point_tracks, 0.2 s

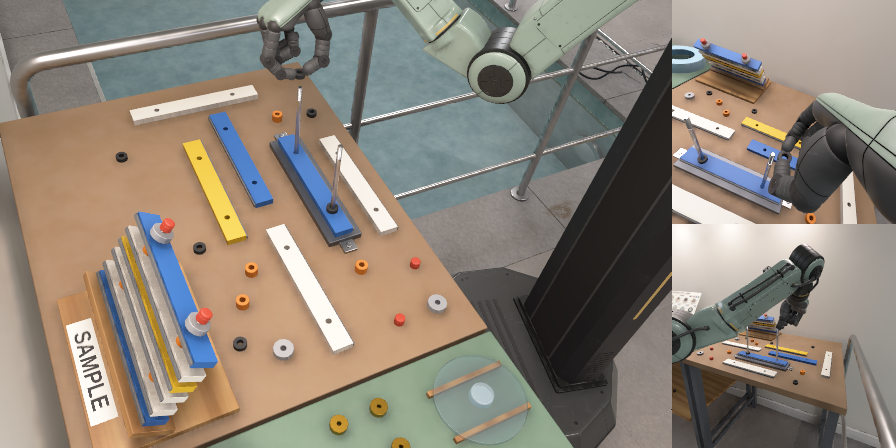R -63 -240 1050, 7 86 50, -89 28 -36, 5, tips 23 37 129, 24 70 131, 8 53 78, -13 50 70. Base. Camera 812, 9 -65 -75
0: (288.8, 1.0, 0.990)
1: (303.9, 75.3, 1.054)
2: (289.8, 78.4, 1.045)
3: (0.023, 0.037, 0.129)
4: (0.024, 0.070, 0.131)
5: (0.008, 0.053, 0.078)
6: (-0.013, 0.050, 0.070)
base: (0.000, 0.000, 0.000)

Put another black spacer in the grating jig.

0: (291.1, 6.2, 0.979)
1: (304.8, 81.4, 1.042)
2: (293.5, 83.9, 1.035)
3: (0.023, 0.041, 0.127)
4: (0.025, 0.066, 0.130)
